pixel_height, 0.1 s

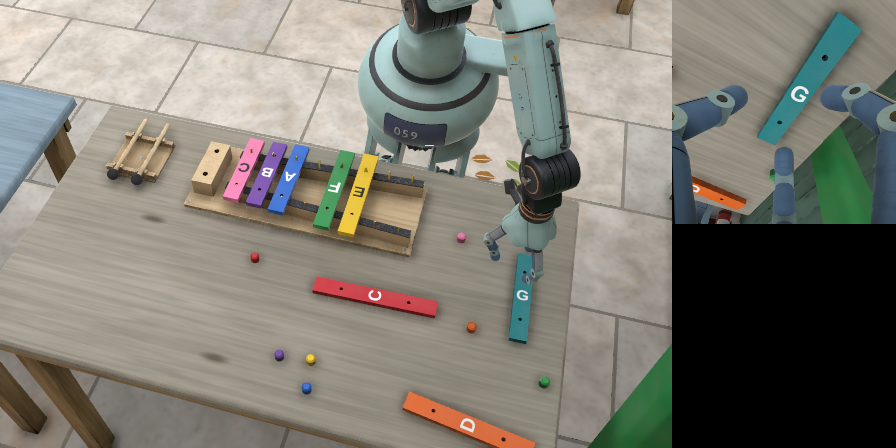R 348 1132 764, 0 100 0, 97 0 -23, 64, tips 0 -40 147, 34 20 146, -35 20 146. Base. Camera 1235, 0 80 60, 100 0 0

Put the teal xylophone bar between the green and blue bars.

R516258103500500500501t500500500i500501500m500500500 B504522500
